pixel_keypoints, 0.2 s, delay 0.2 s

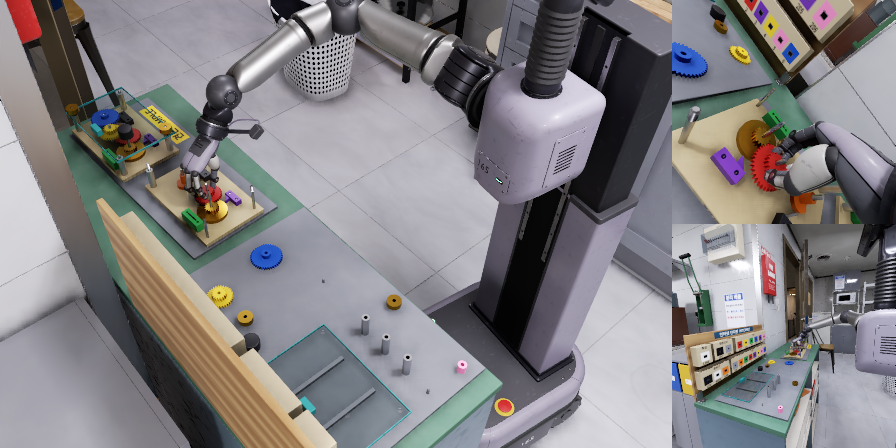R -263 -71 1431, 4 70 72, -65 56 -51, 16, tips 12 24 104, 20 53 106, 5 53 105, -9 37 46. Base. Camera 1054, 0 -68 -74

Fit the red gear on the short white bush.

R360379500378439501363455499t500497500i500503500m500503500r500500500 B500500500
